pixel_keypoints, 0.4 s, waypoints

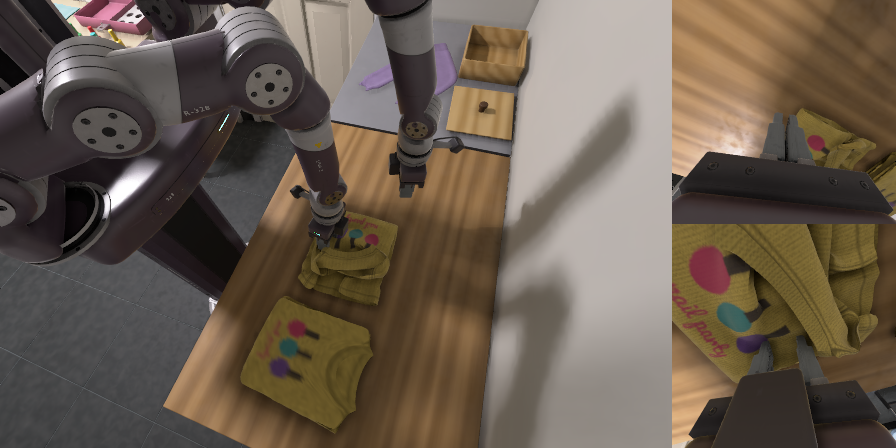R -20 40 785, -1 52 86, -45 76 -47, 36. L 166 -80 736, 8 49 87, -4 87 -48, 7. Base. Camera 728, -7 -48 -87

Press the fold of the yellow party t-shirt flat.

R489490494496510500482545489 L575397500569457498568439502 B500500500
